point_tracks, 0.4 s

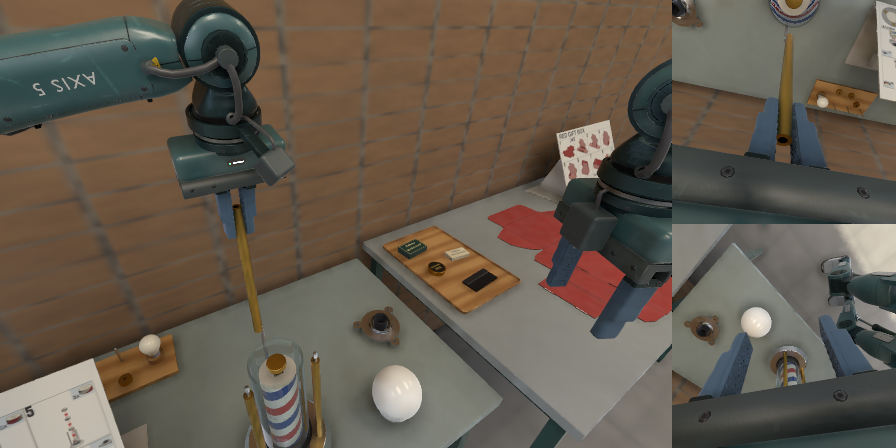R 267 82 346, 0 85 53, 4 53 -85, 64. L -124 1 407, -11 74 67, -86 26 -43, 13. Base. Head -8 32. Camera 684, 0 -85 -53
0: (634.2, 200.7, 0.283)
1: (555.5, 273.1, 0.382)
2: (610.1, 329.8, 0.311)
10: (227.1, 138.1, 0.327)
11: (225.0, 227.2, 0.400)
12: (250.4, 220.5, 0.414)
base: (0.000, 0.000, 0.000)
head: (-0.136, 0.559)

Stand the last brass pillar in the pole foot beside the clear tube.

0: (634.2, 200.8, 0.283)
1: (555.5, 273.1, 0.382)
2: (610.1, 329.9, 0.311)
10: (232.4, 136.6, 0.335)
11: (230.6, 224.0, 0.408)
12: (253.2, 218.1, 0.421)
